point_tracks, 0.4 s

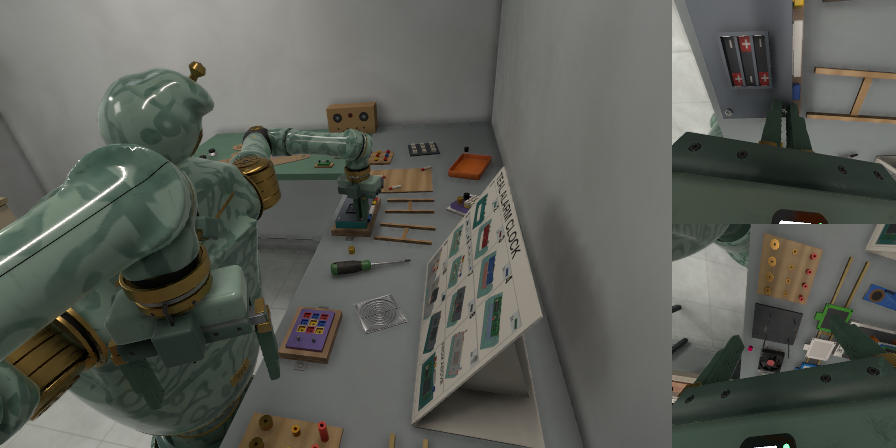R -125 160 393, 11 85 52, 97 -20 12, 110. L 75 -25 1087, 13 84 53, 87 17 -47, 8. Base. Camera 1404, -12 -85 -51
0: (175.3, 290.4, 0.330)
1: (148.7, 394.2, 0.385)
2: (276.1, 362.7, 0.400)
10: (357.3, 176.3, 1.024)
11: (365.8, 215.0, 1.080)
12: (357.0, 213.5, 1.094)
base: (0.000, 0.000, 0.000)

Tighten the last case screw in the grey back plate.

0: (175.8, 290.8, 0.330)
1: (149.1, 394.5, 0.385)
2: (276.4, 363.0, 0.400)
10: (357.4, 176.9, 1.024)
11: (361.8, 216.7, 1.078)
12: (360.4, 213.2, 1.095)
